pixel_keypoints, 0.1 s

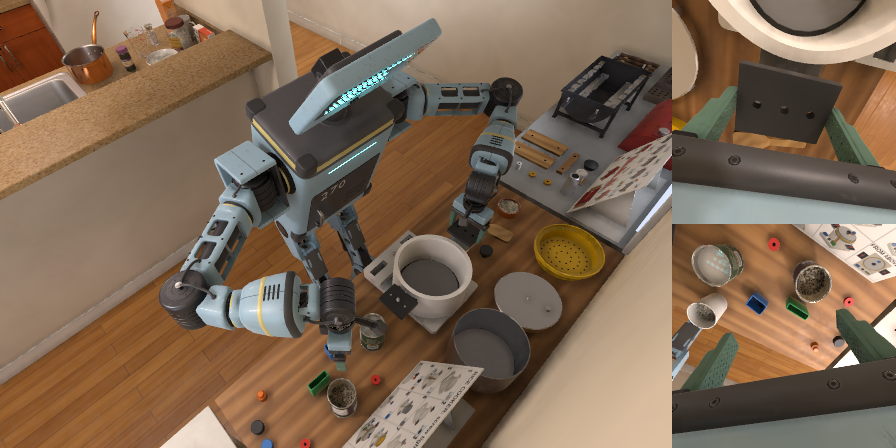R 17 276 926, 6 61 79, -6 79 -61, 105. L 414 20 1263, 6 62 78, -68 -55 48, 92. Base. Camera 1209, -7 -61 -79

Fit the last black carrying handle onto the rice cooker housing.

R503642500 L635474507614498504641525508 B500500500
